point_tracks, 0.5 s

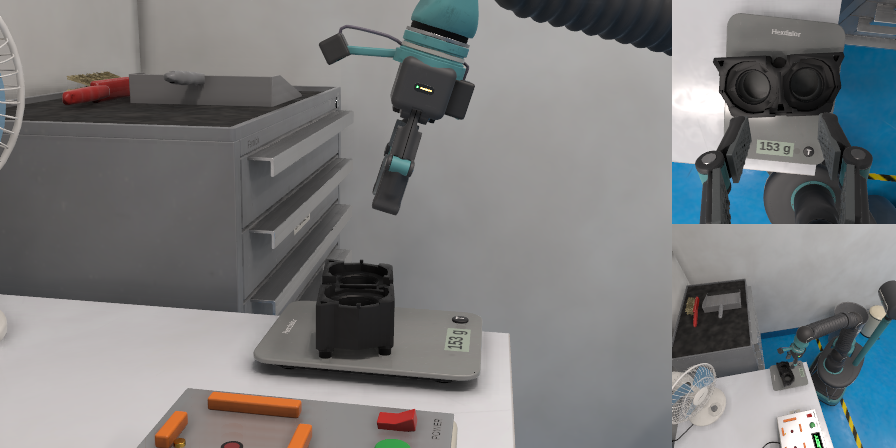R 52 -32 788, -29 93 25, 5 -24 97, 54. Camera 327, 1 -97 -24
0: (424.5, 74.6, 0.759)
1: (387.1, 199.2, 0.752)
2: (386.3, 184.1, 0.824)

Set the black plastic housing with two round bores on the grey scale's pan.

0: (438.1, 50.9, 0.755)
1: (401.1, 176.0, 0.749)
2: (399.1, 162.8, 0.821)
